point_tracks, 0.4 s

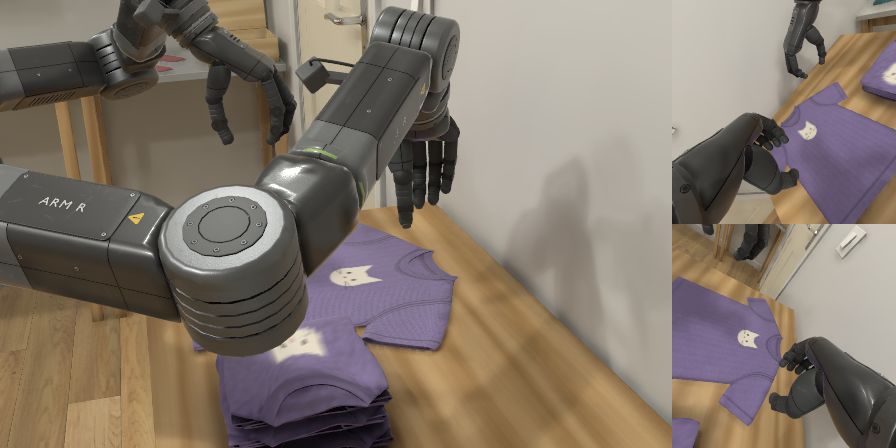R 81 -20 956, 4 93 36, 14 -37 92, 44, tips 15 19 124, 21 77 125, 4 79 125, -12 80 122, -27 83 110. L -112 -116 1093, 4 93 37, -100 1 10, 44, tips 16 -19 124, 21 -77 125, 4 -79 125, -12 -80 122, -27 -83 110. Base. Camera 489, -5 -93 -37
0: (405.3, 101.1, 0.913)
1: (405.0, 215.6, 0.927)
2: (408.5, 196.0, 0.986)
3: (0.015, 0.019, 0.124)
4: (0.021, 0.077, 0.125)
5: (0.004, 0.079, 0.125)
6: (-0.012, 0.080, 0.122)
7: (-0.027, 0.083, 0.110)
10: (240.3, 39.4, 1.048)
11: (223.8, 133.5, 1.096)
12: (272.6, 132.6, 1.090)
13: (0.016, -0.019, 0.124)
14: (0.021, -0.077, 0.125)
15: (0.004, -0.079, 0.125)
16: (-0.012, -0.080, 0.122)
17: (-0.027, -0.083, 0.110)
base: (0.000, 0.000, 0.000)

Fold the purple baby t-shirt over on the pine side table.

0: (410.0, 110.3, 0.932)
1: (412.3, 223.3, 0.944)
2: (411.2, 201.7, 1.009)
3: (0.015, 0.014, 0.124)
4: (0.021, 0.080, 0.125)
7: (-0.027, 0.082, 0.109)
10: (228.2, 63.3, 1.026)
11: (211.9, 156.2, 1.082)
12: (261.6, 159.9, 1.058)
13: (0.015, -0.014, 0.124)
14: (0.021, -0.080, 0.125)
15: (0.004, -0.080, 0.125)
17: (-0.027, -0.082, 0.109)
